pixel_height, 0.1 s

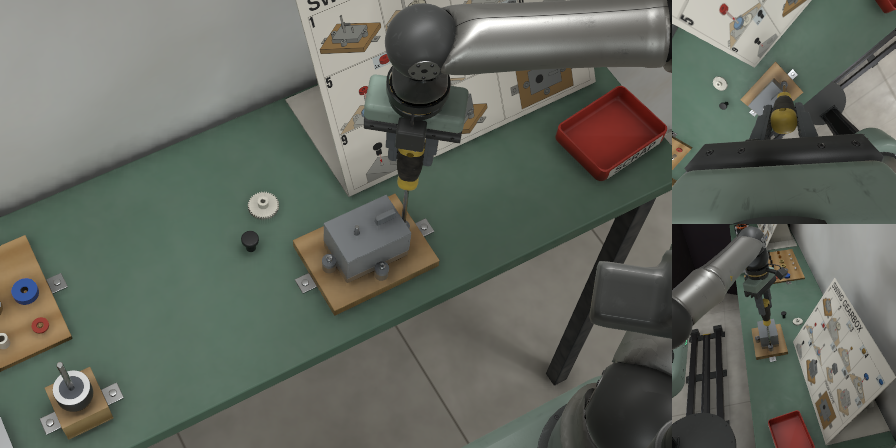R 103 1116 752, 2 100 6, 98 -1 -18, 31. Camera 1331, 1 86 50, 100 -1 0

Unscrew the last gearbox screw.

R410152212499447500494
